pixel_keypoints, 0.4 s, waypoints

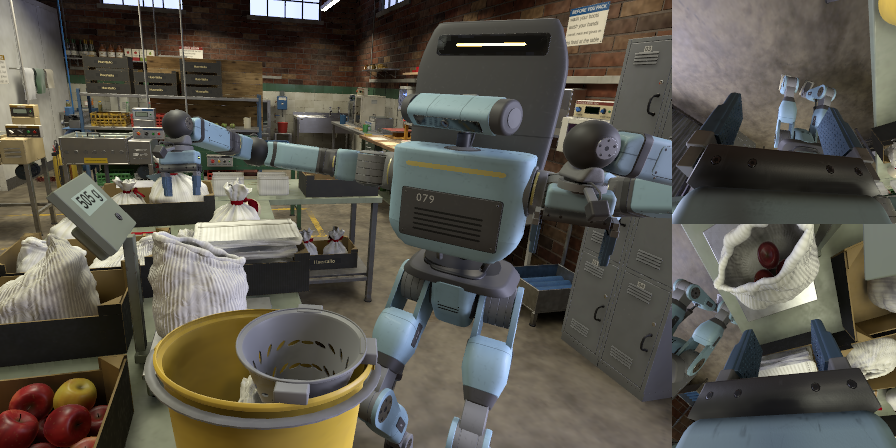R -404 -86 1125, 5 100 7, -100 5 -6, 62. L 388 43 716, -4 95 31, -89 -18 42, 94. Camera 705, 4 -95 -31

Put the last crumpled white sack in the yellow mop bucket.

R343373614358433615330434612 L745432500
